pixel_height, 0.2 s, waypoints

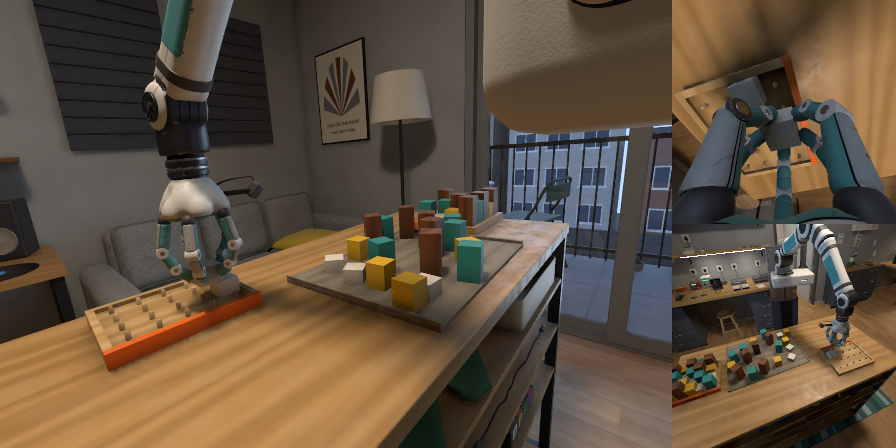R -228 167 495, 1 100 1, -45 1 -89, 37, tips 0 -26 146, 26 -8 146, 16 21 146, -16 22 146, -28 -9 146. Base. Camera 257, -2 22 98, 100 8 0

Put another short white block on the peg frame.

R206267089500500500485t500510495i488498495m489494495r508488493l516505492 B500500500
